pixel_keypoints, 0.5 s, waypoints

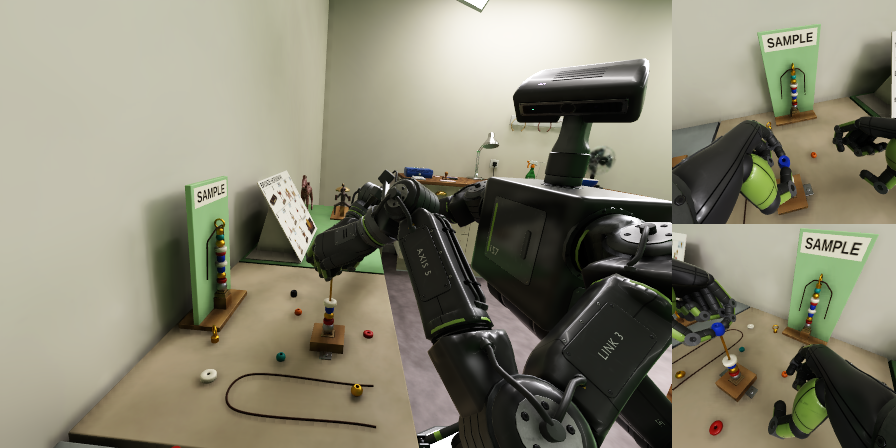R -1 110 731, 1 97 -26, -99 -3 -15, 25, tips 16 19 107, 16 75 108, 6 44 74, -10 40 66, -22 39 60. L -8 91 604, -9 70 71, 100 5 7, 5, tips 18 -32 107, 18 -60 108, 7 -44 66, -10 -42 59, -21 -41 53. Base. Camera 408, 6 -96 -26

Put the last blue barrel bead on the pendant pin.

R498495500509567500488567499t500500500i500501500m500500500r500500500l500500500 L499520508499580506490579507t500499499i500504498m500500500r500500499l500500500 B500500500
